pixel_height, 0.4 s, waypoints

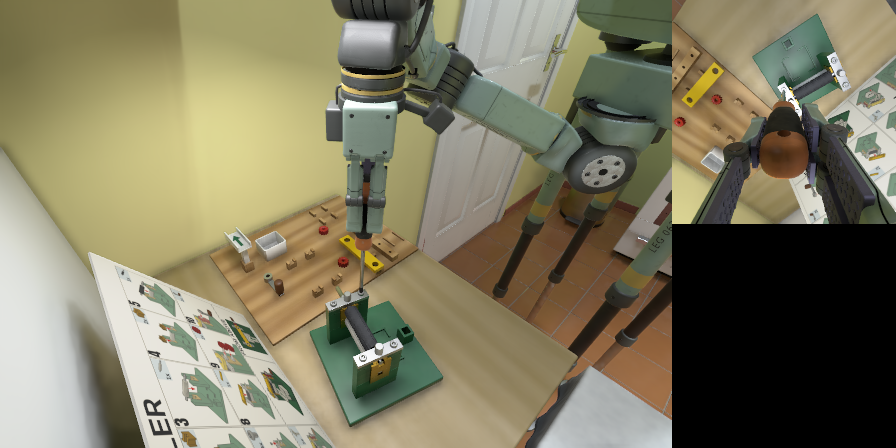R 36 248 342, 0 100 0, -13 0 -99, 31. Base. Camera 532, -1 62 78, 100 1 0

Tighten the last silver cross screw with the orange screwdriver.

R365210282501605499469 B500500500
